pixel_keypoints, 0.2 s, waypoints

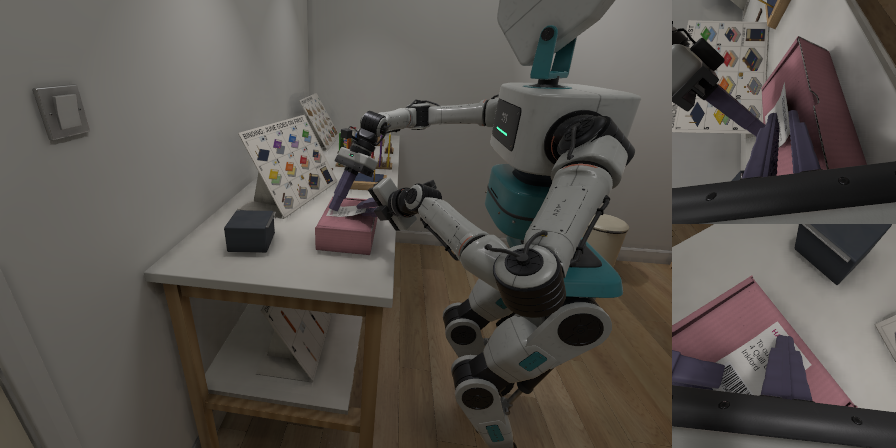R -4 -52 1056, -43 90 11, -56 -36 75, 0. L 79 -43 1016, -43 3 90, 57 78 24, 14. Base. Camera 1289, 1 -91 -42

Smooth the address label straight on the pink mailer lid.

R515420503500478503496474503 L555472478534486482526467480 B500500500
